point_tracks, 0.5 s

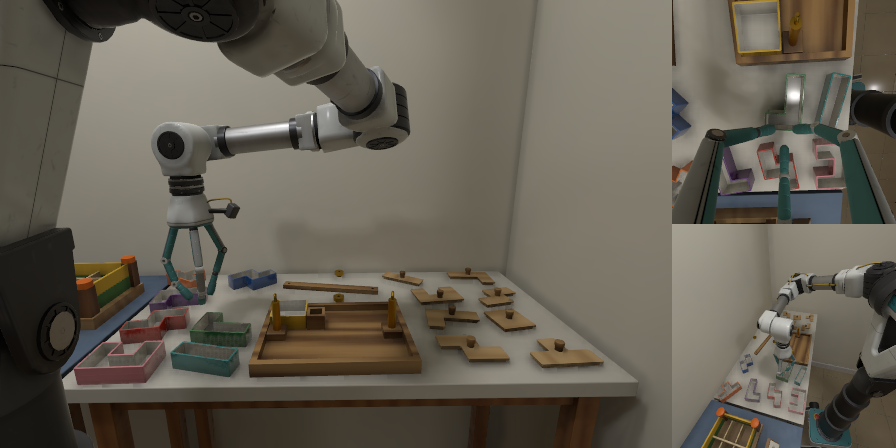R -271 140 660, 2 97 24, -53 21 -82, 30, tips 0 -21 199, 19 11 200, -18 11 200. Base. Camera 382, -1 -97 -24
0: (192.2, 235.6, 0.631)
1: (210.0, 288.5, 0.681)
2: (188.2, 298.2, 0.640)
3: (0.000, -0.021, 0.199)
4: (0.019, 0.011, 0.200)
5: (-0.018, 0.011, 0.200)
base: (0.000, 0.000, 0.000)

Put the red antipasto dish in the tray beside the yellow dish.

0: (137.3, 254.1, 0.615)
1: (151.4, 306.5, 0.667)
2: (141.4, 319.1, 0.619)
3: (0.000, -0.022, 0.199)
